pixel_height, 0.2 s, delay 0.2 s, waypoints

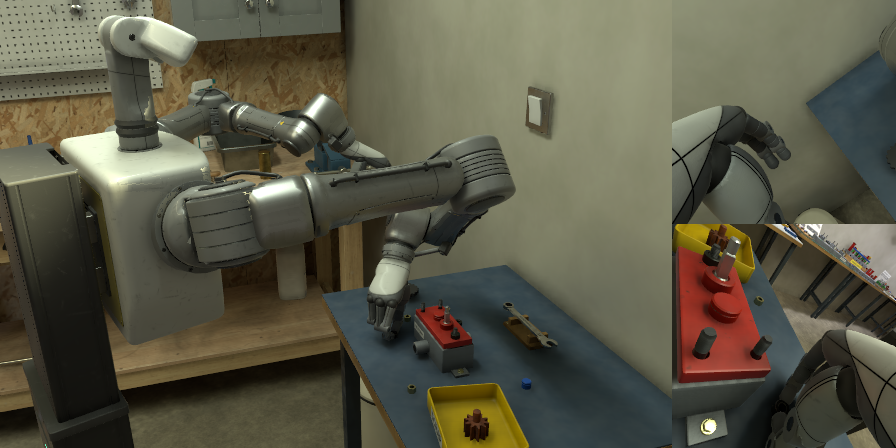R 86 688 1120, -3 100 -6, -45 -7 -89, 3, tips 17 37 122, 19 64 123, 7 47 76, -11 44 67. L 66 510 1416, 0 100 0, -96 0 -27, 69, tips 12 -8 134, 25 -93 136, 7 -93 135, -11 -43 71. Base. Camera 692, -1 37 93, 100 4 0

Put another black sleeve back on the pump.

R391312054500500500497t500506498i501494497m500500495r500501495 L372199182500501500501t500500500i501500500m500500500r500500500 B500500500
